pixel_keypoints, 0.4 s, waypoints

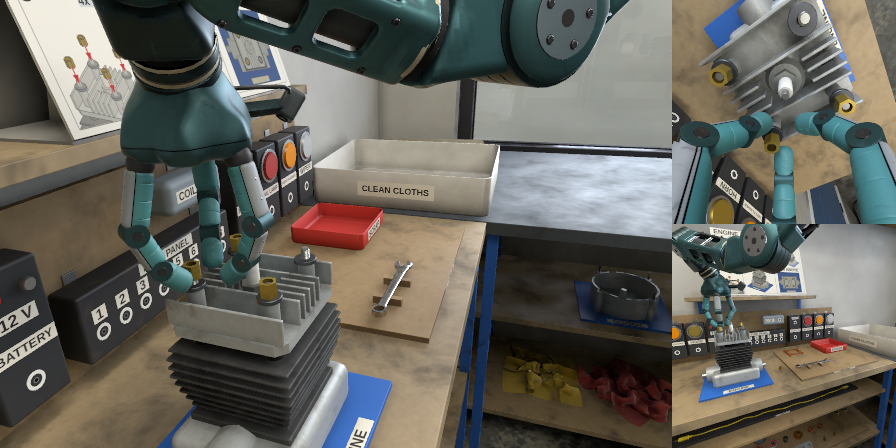R -106 33 399, 3 93 37, 14 36 -92, 26, tips 0 -21 152, 17 10 152, -21 12 153. Base. Camera 1231, -4 -93 -37

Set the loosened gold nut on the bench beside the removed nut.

R332337499359539495352571505t500500500i500500500m503498499 B500500500
